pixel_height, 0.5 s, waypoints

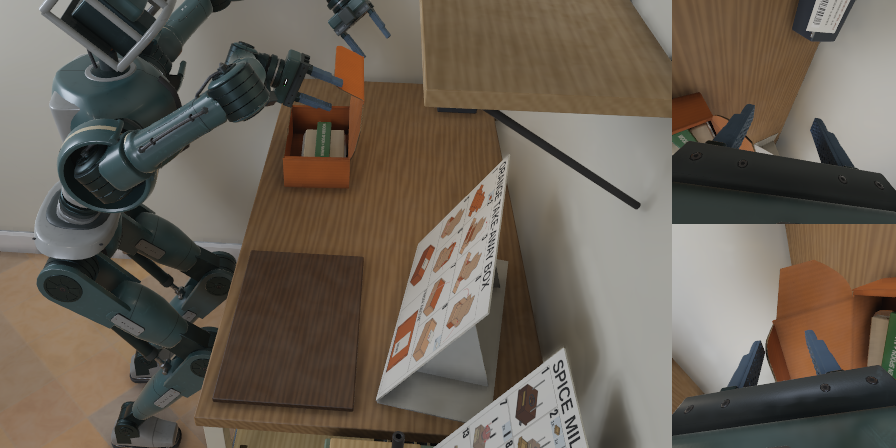R -4 727 1336, 92 38 0, -38 92 2, 55. L 104 756 1657, 63 66 -40, 72 -70 -2, 75. Base. Camera 968, 1 63 77, 100 -1 0

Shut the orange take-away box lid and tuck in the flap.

R359125223522469541520 L375044212 B500500500
